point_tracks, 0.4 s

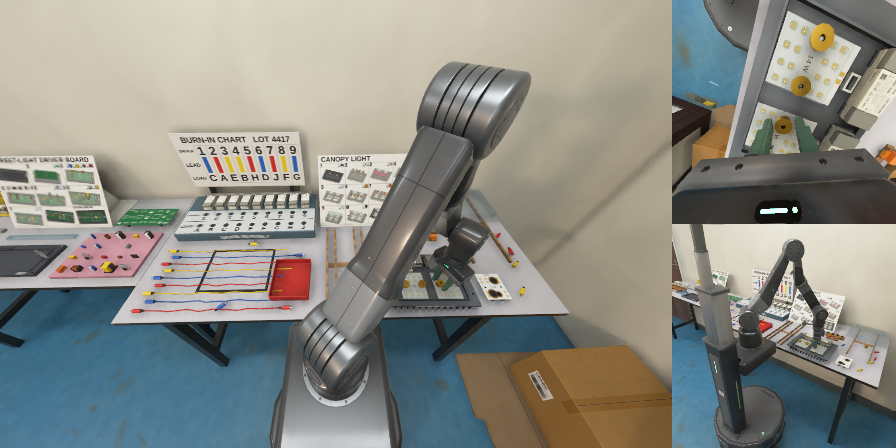R 341 190 729, 0 71 70, -45 -63 63, 31. Base. Head 0 45. Camera 709, 0 -71 -71
0: (453.5, 259.3, 0.645)
1: (445.7, 287.8, 0.713)
2: (433.9, 275.2, 0.745)
base: (0.000, 0.000, 0.000)
head: (-0.001, 0.784)

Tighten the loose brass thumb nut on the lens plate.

0: (453.3, 259.3, 0.645)
1: (447.9, 282.9, 0.725)
2: (431.4, 279.9, 0.733)
